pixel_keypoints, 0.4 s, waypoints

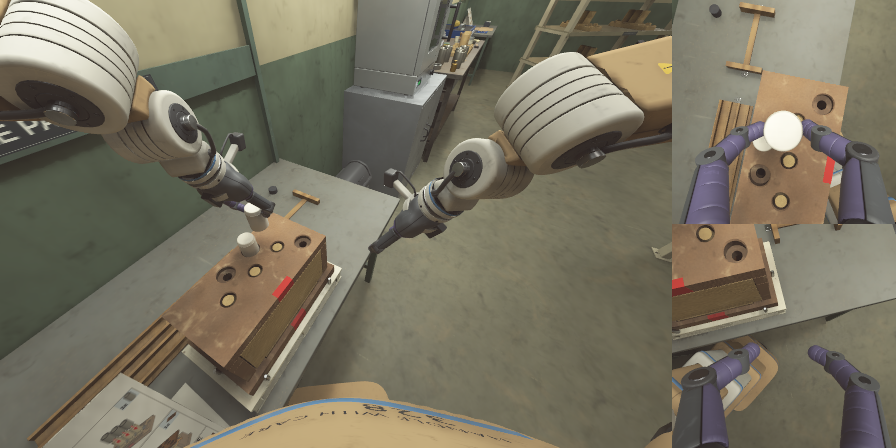R 100 29 460, -30 38 87, 72 -51 47, 50, tips 0 -33 146, 0 33 147. L -169 -28 464, 11 32 94, 96 20 -18, 32, tips 0 24 145, 0 -25 146. Base. Camera 689, 0 -68 -74

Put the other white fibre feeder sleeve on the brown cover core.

R584483499536535496558505502i500500500 L383436499426481502410476496t500472487i500540479 B523449584
